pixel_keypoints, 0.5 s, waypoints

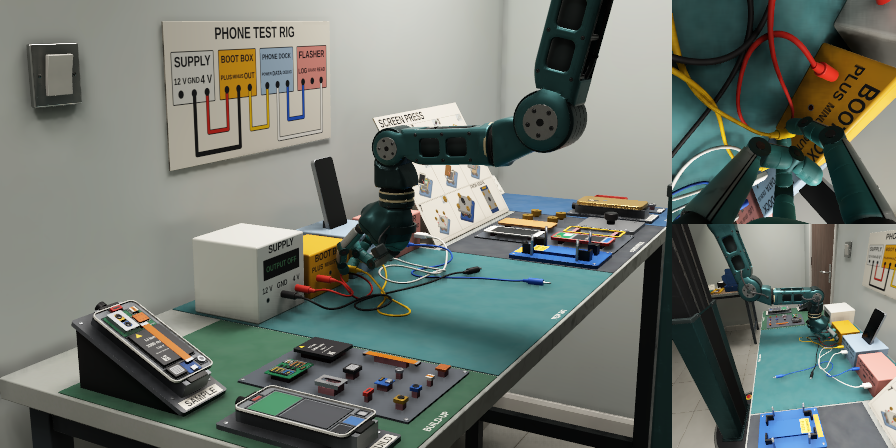R 28 79 1573, -50 68 54, -62 -71 32, 20, tips 0 30 106, 10 6 153, -12 7 153. Base. Camera 454, -1 -98 -22

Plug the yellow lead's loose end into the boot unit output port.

R546493503514569505505554502t500500501i482490489m519490489 B500500500
